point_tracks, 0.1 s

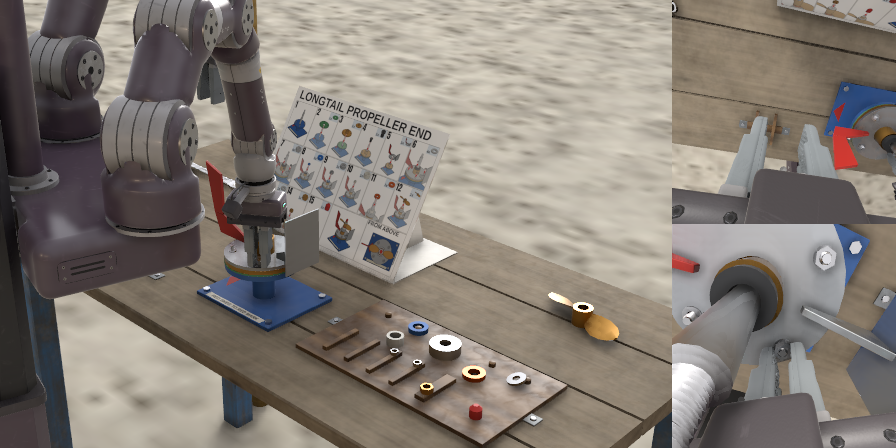R -135 60 1869, 1 91 42, 98 8 -20, 14. L -242 -250 2059, 0 91 42, 71 30 -64, 30. Base. Camera 945, 0 -91 -42
0: (255.4, 194.5, 1.818)
1: (248.9, 256.4, 1.872)
2: (267.3, 258.2, 1.865)
10: (206.5, 32.8, 2.008)
11: (218.1, 96.6, 2.043)
12: (201.7, 90.9, 2.075)
base: (0.000, 0.000, 0.000)

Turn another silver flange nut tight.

0: (254.0, 193.8, 1.820)
1: (252.2, 254.9, 1.877)
2: (260.1, 258.4, 1.864)
10: (206.5, 32.8, 2.008)
11: (218.1, 96.7, 2.043)
12: (201.7, 91.0, 2.075)
